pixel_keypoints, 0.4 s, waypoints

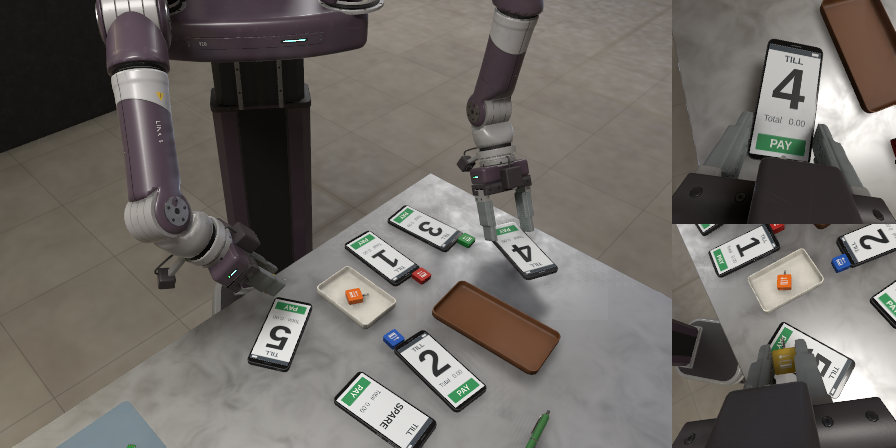R -102 85 886, 55 43 72, 43 59 -68, 25. L 318 10 1057, 19 98 10, -94 21 -27, 67. Camera 1592, 1 -76 -65

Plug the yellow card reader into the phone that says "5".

R381534500431569496438590505 L659436517654537518687521517
